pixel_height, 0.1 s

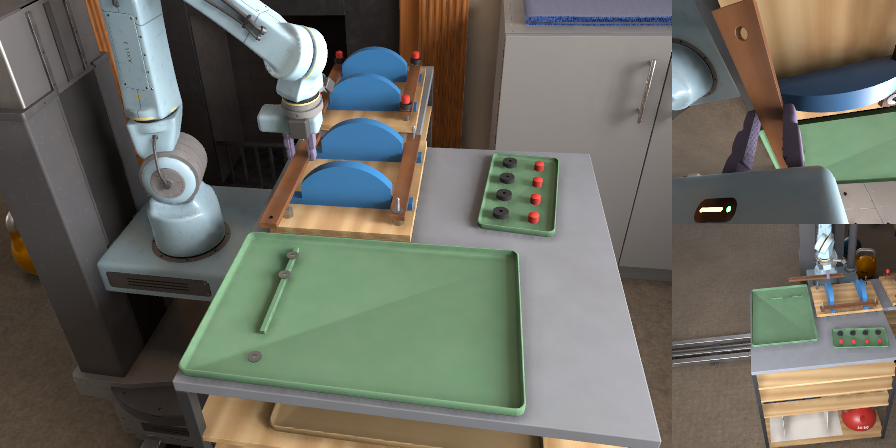R -83 534 975, 2 99 13, 98 1 -20, 27. Base. Camera 654, -4 58 82, 100 6 0

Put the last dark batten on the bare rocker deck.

R306141116500500500473
